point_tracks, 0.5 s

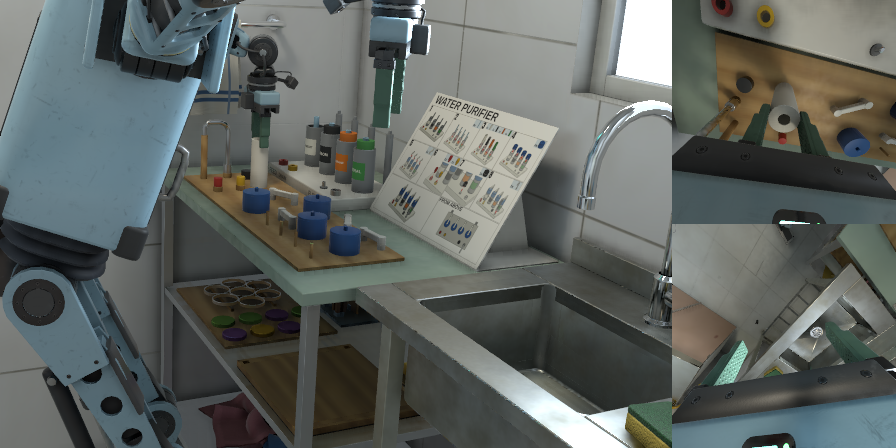R 68 -148 1182, -7 96 28, 19 -27 95, 110. L -177 -195 2116, -5 96 29, 43 28 -86, 39. Base. Camera 543, 6 -96 -28
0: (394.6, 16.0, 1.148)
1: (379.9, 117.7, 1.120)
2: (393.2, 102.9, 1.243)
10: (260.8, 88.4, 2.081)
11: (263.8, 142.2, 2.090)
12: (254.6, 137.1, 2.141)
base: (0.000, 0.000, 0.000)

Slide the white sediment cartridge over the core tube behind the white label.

10: (267.9, 51.3, 2.074)
11: (267.8, 104.1, 2.100)
12: (264.5, 102.6, 2.118)
